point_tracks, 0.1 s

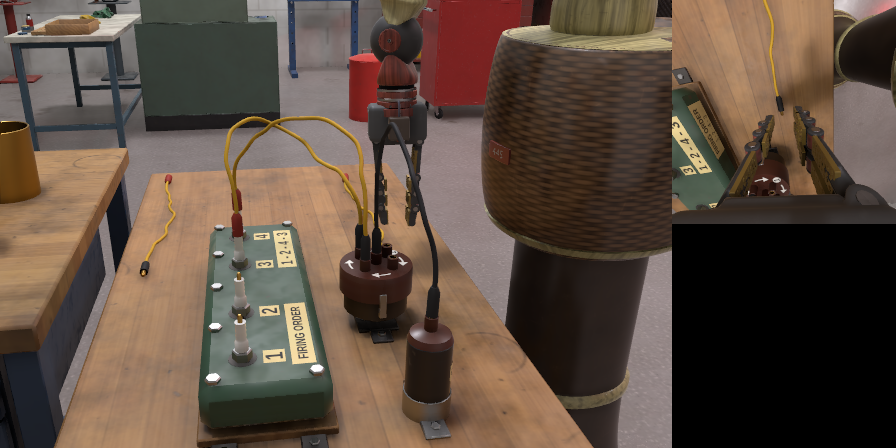R 103 -21 1091, 3 95 30, 100 -3 0, 31. Base. Camera 512, 0 -92 -39
0: (395.9, 139.3, 1.055)
1: (381.1, 210.7, 1.091)
2: (411.3, 209.7, 1.091)
base: (0.000, 0.000, 0.000)

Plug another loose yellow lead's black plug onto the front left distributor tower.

0: (395.7, 151.0, 1.066)
1: (381.6, 223.0, 1.091)
2: (411.0, 221.2, 1.098)
